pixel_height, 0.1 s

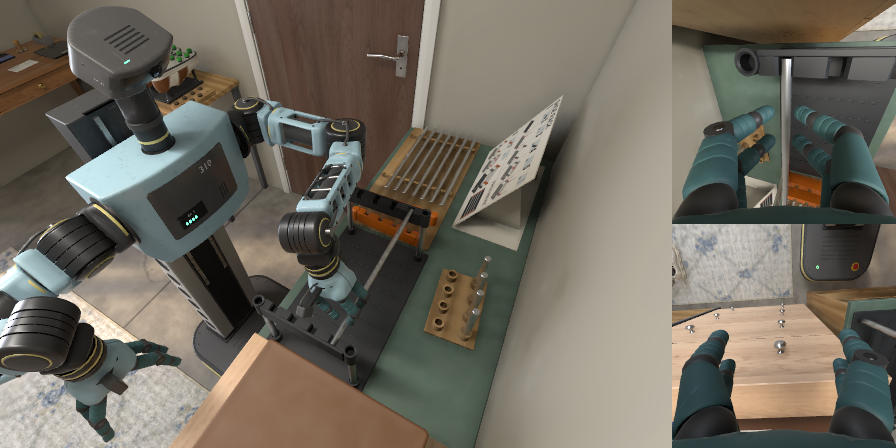R -376 580 167, 0 100 0, 55 0 83, 112, tips 19 -66 131, 19 66 131, -19 66 131, -19 -66 131. L -25 620 318, 24 97 -11, -83 26 49, 19, tips 19 18 130, 19 -18 131, -19 -18 131, -19 17 131. Base. Camera 835, -6 75 66, 100 7 0

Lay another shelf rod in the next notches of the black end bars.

R135388254500500500500t500500500i500500500m500500500r500500500 L349283261500500500501t500500500i500500500m500500500r500500500 B500500500
